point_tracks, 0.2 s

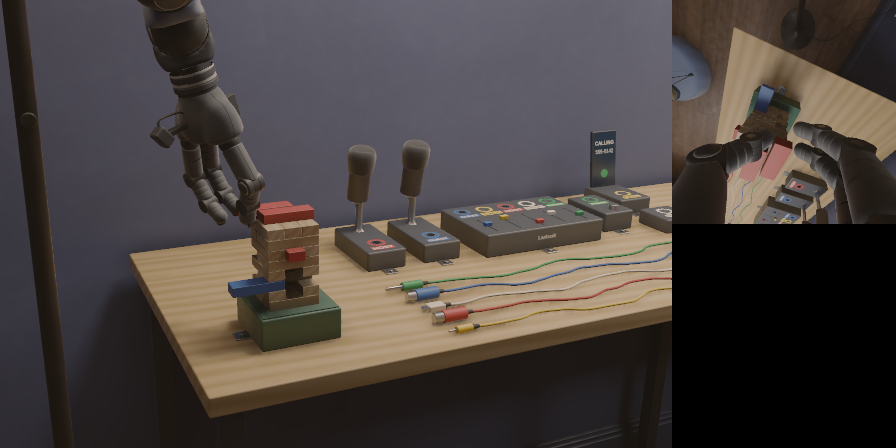R -140 -21 1163, 23 88 43, -67 -18 72, 25, tips 0 -25 176, 15 21 176, -15 24 178. Base. Camera 532, 0 -95 -31
0: (209.3, 128.5, 1.112)
1: (243.9, 210.6, 1.147)
2: (225.0, 205.3, 1.180)
3: (0.000, -0.025, 0.176)
4: (0.015, 0.021, 0.176)
5: (-0.015, 0.024, 0.178)
base: (0.000, 0.000, 0.000)

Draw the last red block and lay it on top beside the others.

0: (209.3, 128.4, 1.112)
1: (244.5, 210.8, 1.146)
2: (224.5, 205.1, 1.181)
3: (0.000, -0.026, 0.176)
4: (0.015, 0.024, 0.177)
5: (-0.015, 0.025, 0.177)
